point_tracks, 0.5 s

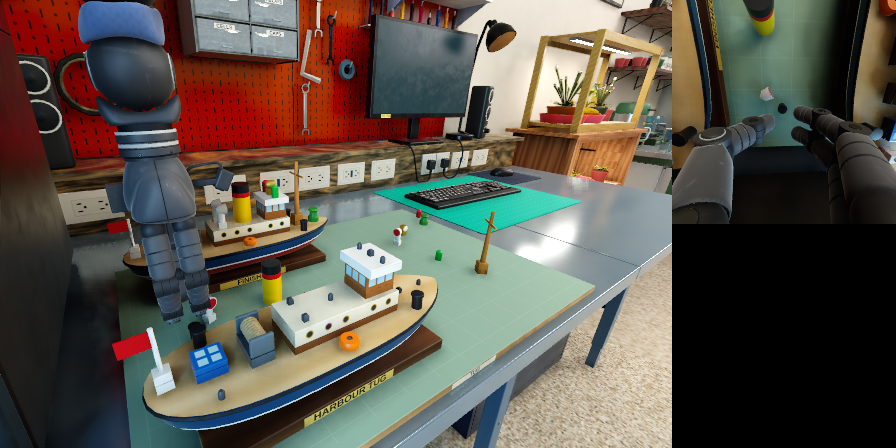R -197 93 421, 4 95 32, 51 26 -82, 22, tips 0 -23 176, 15 22 178, -15 21 178. Camera 1174, 3 -93 -36
0: (162.0, 205.1, 0.382)
1: (179.7, 288.2, 0.438)
2: (184.0, 302.6, 0.404)
3: (0.000, -0.023, 0.176)
4: (0.015, 0.022, 0.178)
5: (-0.015, 0.021, 0.178)

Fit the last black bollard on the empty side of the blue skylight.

0: (163.5, 211.7, 0.386)
1: (180.8, 293.3, 0.442)
2: (185.1, 307.9, 0.408)
3: (0.000, -0.022, 0.176)
